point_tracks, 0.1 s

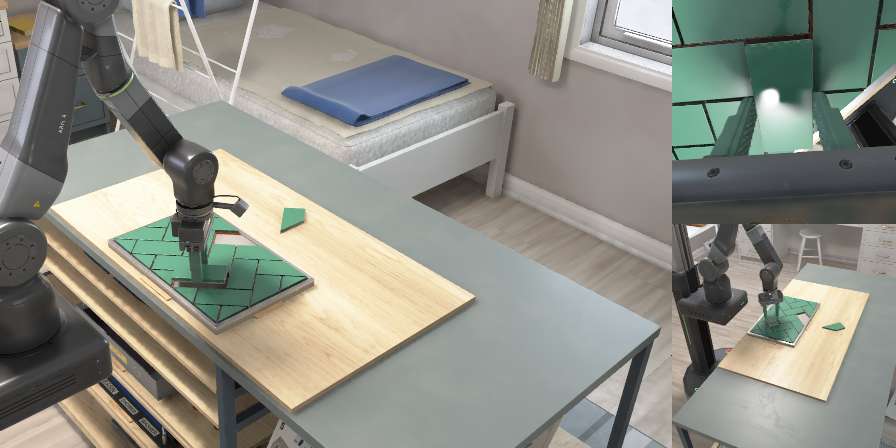R -266 85 1589, -3 85 52, -3 52 -85, 49. Base. Camera 970, 3 -85 -52
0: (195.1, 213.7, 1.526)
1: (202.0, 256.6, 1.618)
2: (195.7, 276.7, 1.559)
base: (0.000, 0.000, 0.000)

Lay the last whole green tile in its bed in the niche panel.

0: (195.1, 215.9, 1.528)
1: (201.8, 259.3, 1.618)
2: (196.0, 277.9, 1.563)
